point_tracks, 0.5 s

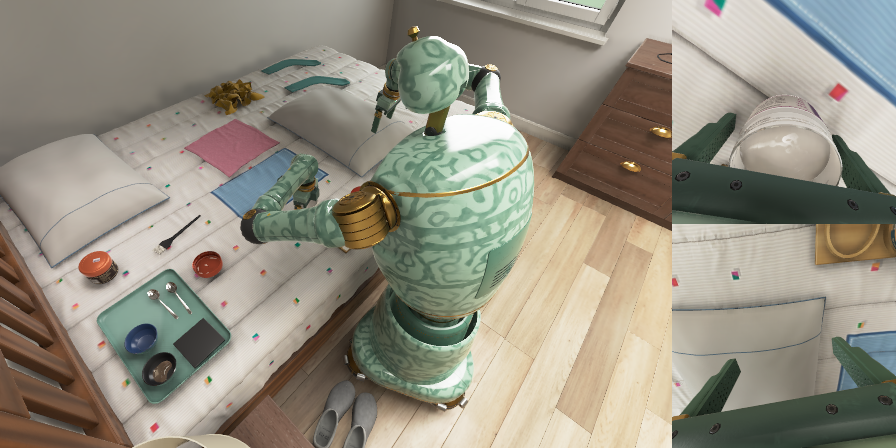R 178 -391 1267, -16 56 81, -56 62 -54, 110. L -106 -51 1222, -2 65 76, 36 -71 61, 110. Base. Camera 923, 2 -65 -76
0: (390.4, 93.6, 1.169)
1: (389.3, 113.6, 1.302)
2: (372.8, 129.1, 1.232)
10: (304.7, 185.3, 1.130)
11: (313.3, 197.5, 1.261)
12: (298.8, 221.4, 1.182)
base: (0.000, 0.000, 0.000)

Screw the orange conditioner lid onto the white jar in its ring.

0: (390.5, 93.6, 1.169)
1: (389.3, 113.6, 1.302)
2: (372.8, 129.1, 1.231)
10: (304.0, 173.4, 1.090)
11: (313.0, 187.3, 1.221)
12: (298.0, 211.4, 1.142)
